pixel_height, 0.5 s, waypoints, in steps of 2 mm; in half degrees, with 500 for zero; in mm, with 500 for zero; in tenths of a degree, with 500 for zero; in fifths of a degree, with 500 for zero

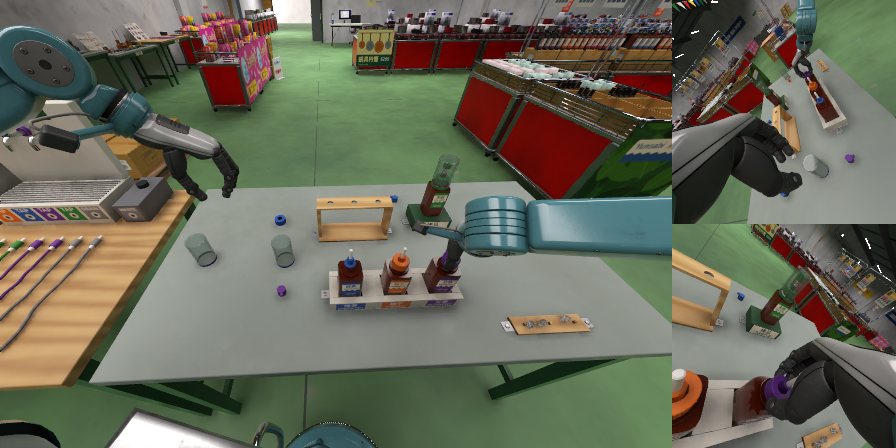R 254 401 299, 0 100 1, 59 -1 81, 28, tips 15 25 124, 24 67 125, 6 68 125. L -227 249 338, 0 100 -1, -92 0 -39, 26, tips 15 -26 125, 23 -67 125, 6 -67 125. Base. Head 12 45. Camera 1342, 0 70 71, 100 0 0

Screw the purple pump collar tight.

R450257470499494500502t500499500i500501500m500501500 L213191546t500500500m500500500 B500500500
